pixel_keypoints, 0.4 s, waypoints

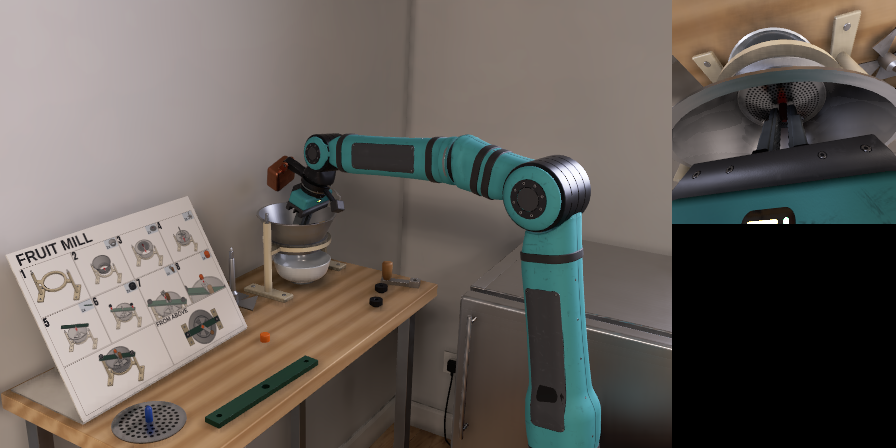R -93 21 1754, -33 81 48, -54 26 -80, 11. Camera 689, 1 -95 -31

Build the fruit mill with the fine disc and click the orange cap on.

R476453501463513499458517504
